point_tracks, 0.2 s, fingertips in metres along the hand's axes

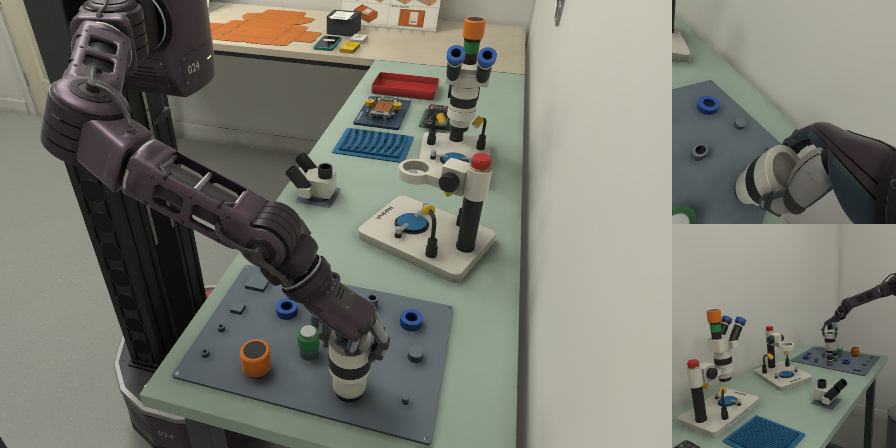R 19 164 718, 0 81 59, 96 16 -22, 51, tips 13 8 105, 20 70 105, 5 71 105, -8 34 50, -18 33 45. Base. Camera 651, 0 -81 -59
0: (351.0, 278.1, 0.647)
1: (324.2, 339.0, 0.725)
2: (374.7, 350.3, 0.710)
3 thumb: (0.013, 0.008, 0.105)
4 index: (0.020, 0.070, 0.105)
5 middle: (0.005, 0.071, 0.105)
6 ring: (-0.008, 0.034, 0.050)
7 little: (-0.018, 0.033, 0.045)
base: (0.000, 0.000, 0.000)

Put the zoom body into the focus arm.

0: (351.5, 275.3, 0.645)
1: (329.8, 337.9, 0.722)
2: (369.8, 346.8, 0.709)
3 thumb: (0.014, 0.034, 0.100)
4 index: (0.019, 0.056, 0.104)
5 middle: (0.005, 0.057, 0.102)
6 ring: (-0.008, 0.034, 0.049)
7 little: (-0.018, 0.034, 0.044)
